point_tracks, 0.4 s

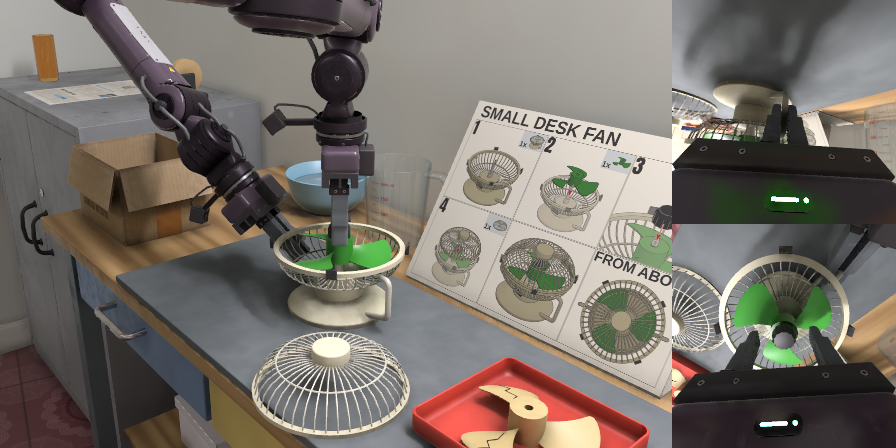R 5 3 951, 0 93 36, 1 -36 93, 65. L -57 40 1050, 66 75 4, 32 -33 89, 8. Base. Camera 483, 0 -93 -36
0: (339.2, 140.2, 0.907)
1: (338.6, 237.3, 0.912)
2: (338.7, 214.6, 0.990)
10: (244.2, 190.3, 1.045)
11: (300.6, 246.2, 1.062)
12: (293.9, 252.9, 1.038)
base: (0.000, 0.000, 0.000)

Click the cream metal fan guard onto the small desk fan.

0: (339.3, 134.7, 0.905)
1: (338.6, 232.6, 0.907)
2: (338.8, 209.3, 0.990)
10: (243.8, 190.6, 1.044)
11: (299.7, 247.1, 1.059)
12: (294.7, 252.2, 1.041)
